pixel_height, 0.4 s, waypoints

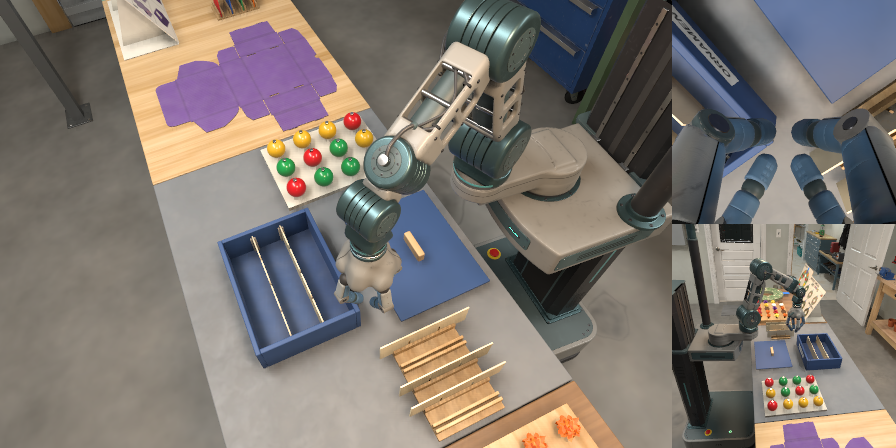R 9 801 404, -1 100 2, 50 2 -87, 26, tips 0 -23 158, 22 0 157, 0 22 157, -22 0 157. Base. Camera 931, -5 82 57, 100 7 0

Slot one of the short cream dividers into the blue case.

R402307128499449499500t500500500i500500501m500500500r500500500 B500500500
